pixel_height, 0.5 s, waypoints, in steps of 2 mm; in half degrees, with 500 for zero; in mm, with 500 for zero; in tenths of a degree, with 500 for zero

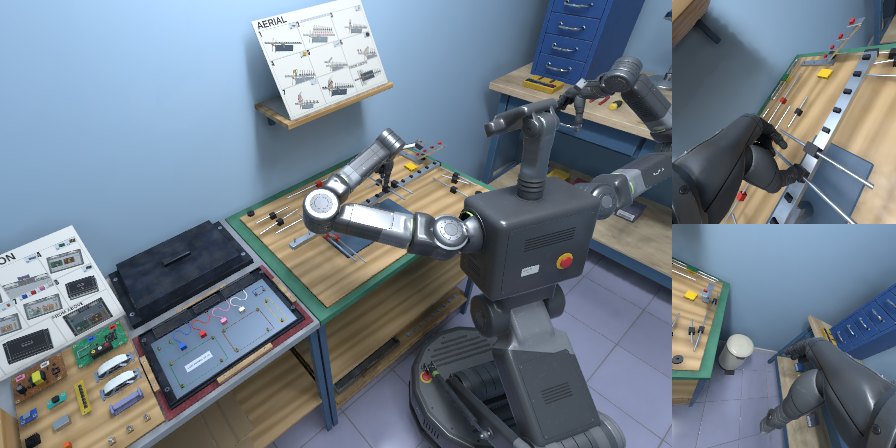R 715 614 1174, -2 99 10, -18 -10 98, 96, tips 15 -12 123, 21 106 124, 4 106 125, -13 107 122, -28 104 102. L 119 770 1107, 0 100 0, 16 0 -99, 18, tips 15 -24 124, 15 -70 125, 6 -43 73, -10 -40 63, -22 -40 57. Base. Camera 1739, -4 66 75, 100 6 0

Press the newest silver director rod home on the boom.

R566117563500500500500t500500500i500500500r500500500l500500500 L383182477500500500501t500500500i500500500m500500502r500500503l501500502
